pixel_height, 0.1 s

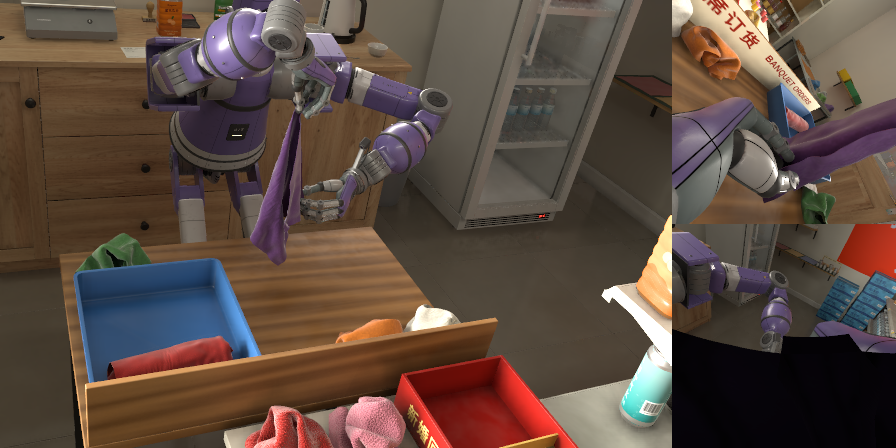R 14 524 1291, -14 97 21, 82 0 57, 0, tips 11 43 124, 20 49 125, 4 52 126, -12 47 122. L 47 759 1335, -96 6 -27, -27 -25 93, 12, tips 15 -33 125, 21 -60 126, 4 -60 125, -12 -60 122. Base. Camera 927, 8 52 85, 99 -16 0

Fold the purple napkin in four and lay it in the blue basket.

Rt505519493i499489496m501493497r500501500 L302198168500500500491t500495500i500505500m500505500r500505500 B500500500
